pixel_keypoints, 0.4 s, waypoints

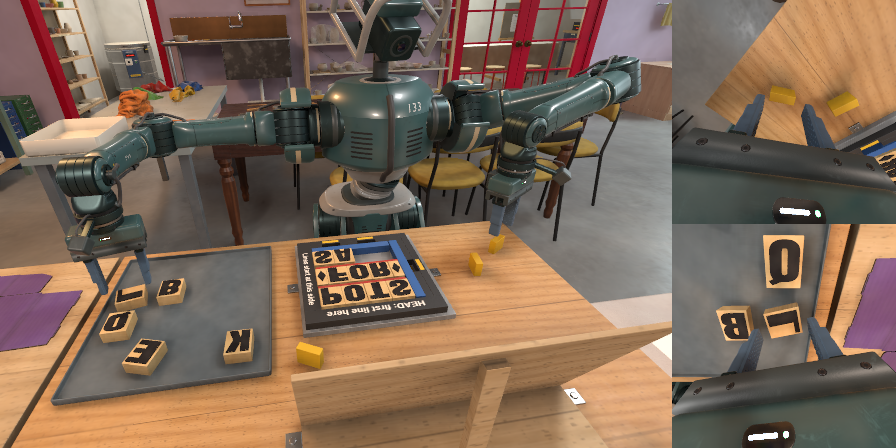R -389 106 690, 2 87 50, -92 21 -33, 62. L 360 1 809, 2 87 50, -74 35 -57, 52. Base. Camera 482, -2 -87 -50

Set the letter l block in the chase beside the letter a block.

R273514515312590509274603518 L675423500 B500500500
